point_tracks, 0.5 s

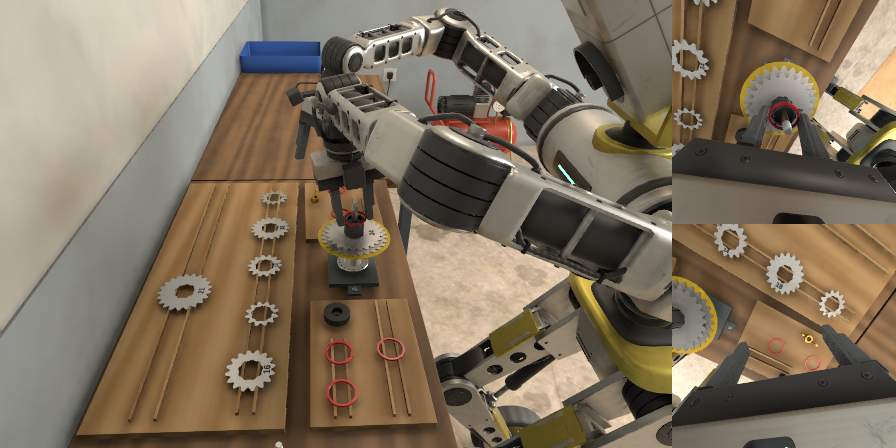R -35 -120 906, -23 85 47, -70 -48 53, 101. L 31 -16 777, 12 80 58, 97 -22 11, 41. Base. Camera 554, 1 -82 -57
0: (331.1, 104.7, 0.850)
1: (339.0, 175.9, 0.874)
2: (297.8, 151.3, 0.938)
10: (345.9, 150.9, 0.707)
11: (370.2, 209.7, 0.780)
12: (336.1, 217.5, 0.773)
base: (0.000, 0.000, 0.000)

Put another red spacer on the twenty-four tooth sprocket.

0: (331.1, 104.6, 0.849)
1: (339.0, 175.9, 0.873)
2: (297.9, 151.3, 0.937)
10: (356.3, 153.0, 0.712)
11: (367.8, 215.0, 0.784)
12: (339.3, 218.1, 0.775)
